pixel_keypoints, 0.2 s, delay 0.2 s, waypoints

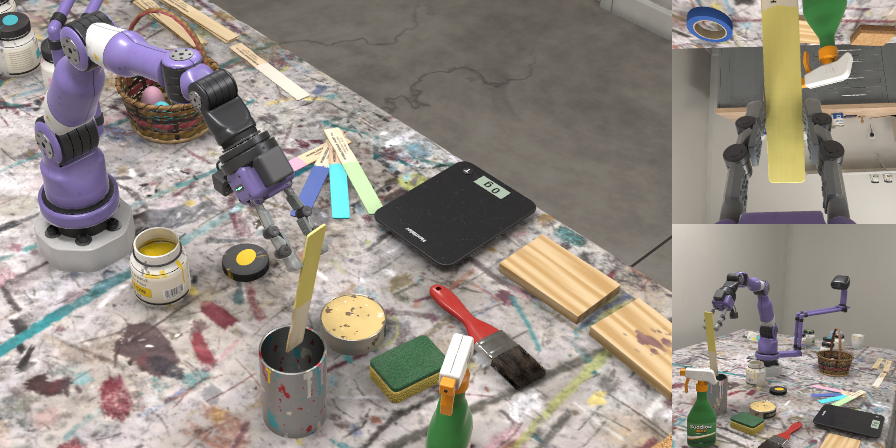R -37 31 1281, 49 87 8, 72 -45 53, 28. Camera 1173, 0 -75 -66

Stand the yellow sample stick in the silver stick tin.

R419492543463627549475614538
